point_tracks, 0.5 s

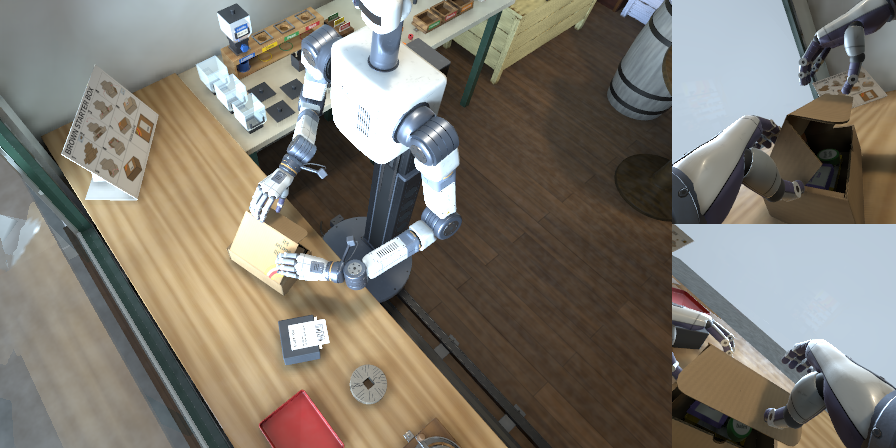R -206 -34 1448, -31 80 51, -49 33 -81, 73, tips 15 3 124, 21 91 125, 4 91 125, -13 91 122, -28 92 108. L -140 119 1469, -63 5 78, 76 26 60, 70, tips 17 -7 124, 21 -92 125, 4 -91 125, -13 -91 122, -27 -93 108. Base. Camera 2244, 2 -51 -86
0: (278.8, 179.6, 1.386)
1: (277.8, 207.7, 1.485)
2: (259.9, 216.9, 1.410)
3: (0.015, 0.003, 0.124)
4: (0.021, 0.091, 0.125)
5: (0.004, 0.091, 0.125)
6: (-0.013, 0.091, 0.122)
7: (-0.028, 0.092, 0.108)
10: (313.3, 261.1, 1.376)
11: (302.2, 263.4, 1.496)
12: (279.1, 257.3, 1.442)
13: (0.017, -0.007, 0.124)
14: (0.021, -0.092, 0.125)
15: (0.004, -0.091, 0.125)
16: (-0.013, -0.091, 0.122)
17: (-0.027, -0.093, 0.108)
base: (0.000, 0.000, 0.000)

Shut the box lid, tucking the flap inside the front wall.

0: (282.4, 185.9, 1.392)
1: (281.2, 213.3, 1.492)
2: (263.4, 222.9, 1.417)
6: (-0.013, 0.092, 0.122)
7: (-0.028, 0.093, 0.108)
10: (312.7, 261.7, 1.383)
11: (302.1, 264.2, 1.504)
12: (278.1, 257.8, 1.448)
13: (0.012, 0.002, 0.124)
14: (0.021, -0.084, 0.126)
16: (-0.013, -0.092, 0.121)
17: (-0.027, -0.092, 0.108)
